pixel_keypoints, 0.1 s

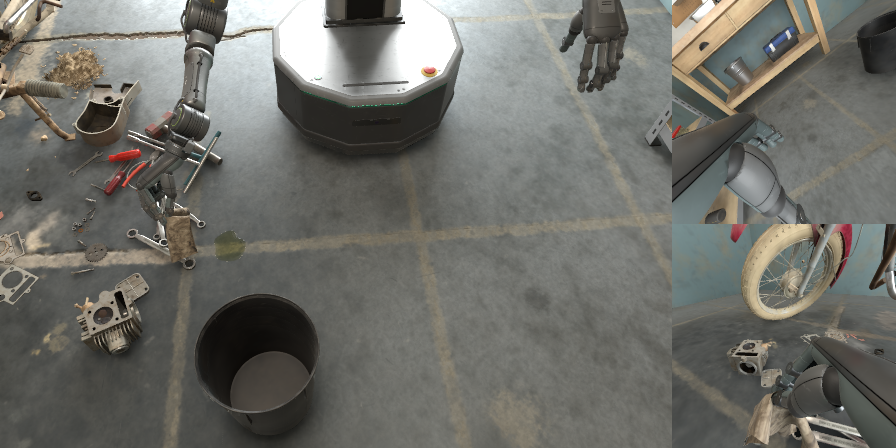R -434 -17 1290, 13 93 34, -95 22 -22, 0, tips 19 49 149, 29 61 150, 10 61 151, -12 52 66, -26 50 60. L 536 -356 1142, 0 57 82, -8 -82 57, 114, tips 18 13 147, 25 -124 148, 5 -125 149, -15 -125 145, -33 -123 122. Camera 1208, 0 -57 -82

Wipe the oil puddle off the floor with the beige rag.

R319424501337490502326494500t503540480i493478490m495479487r500500500l500500501 L758191500726235500747292500
